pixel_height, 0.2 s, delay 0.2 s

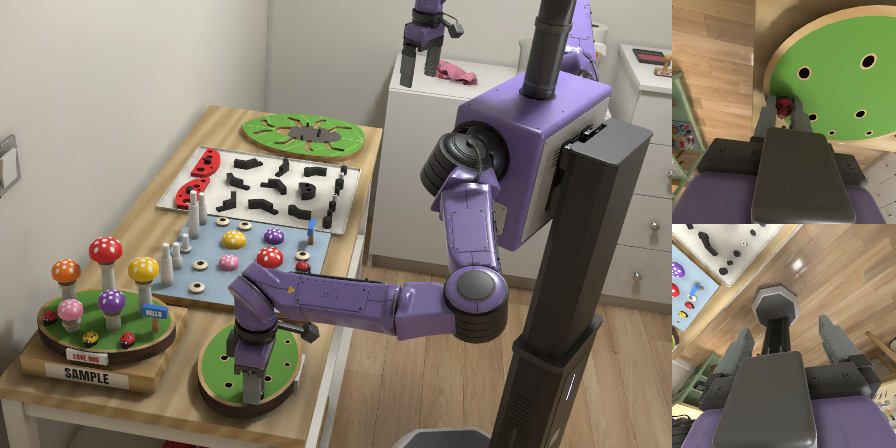R 242 624 1705, 0 100 0, 62 0 79, 94. L -64 939 980, 0 100 0, 15 0 99, 23. Camera 983, 4 52 85, 100 -8 0

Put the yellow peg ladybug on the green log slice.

R417075358 L253389044500500500512
